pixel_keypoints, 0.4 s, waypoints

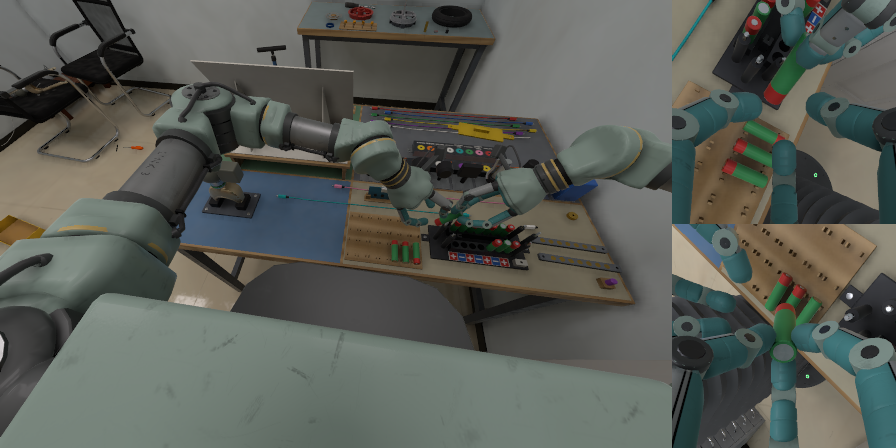R 293 -27 526, -61 37 70, 78 41 46, 13, tips 0 -15 146, 12 7 147, -12 7 146. L 225 -27 527, 69 44 58, 59 13 -80, 34, tips 0 25 147, 22 -13 147, -21 -12 147. Base. Camera 616, 0 -51 -86

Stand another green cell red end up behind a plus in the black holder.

R702454491654499541662501513t500516492i481487487m517489490 L567461495592492554573500512t500500500i500500500m500500500 B500500500
